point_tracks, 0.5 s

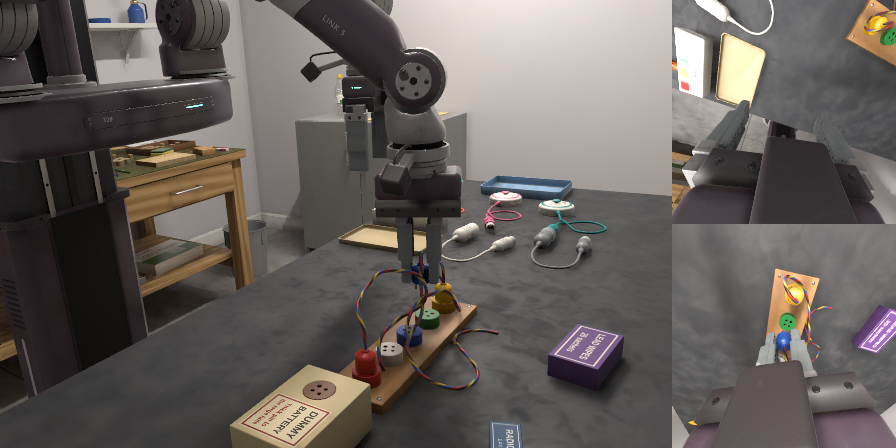R 101 56 677, 7 95 29, 97 0 -23, 21. L 54 -105 876, 6 96 29, -38 29 -88, 94. Camera 341, -6 -95 -29
0: (417.4, 171.2, 0.642)
1: (402.7, 268.9, 0.682)
2: (436.8, 269.7, 0.672)
10: (366.7, 75.6, 0.841)
11: (357.0, 162.5, 0.826)
12: (381.3, 149.0, 0.926)

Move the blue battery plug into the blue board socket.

0: (390.5, 185.9, 0.631)
1: (390.1, 282.3, 0.674)
2: (398.8, 287.9, 0.656)
10: (366.5, 75.5, 0.841)
11: (356.9, 162.4, 0.826)
12: (381.1, 148.9, 0.926)
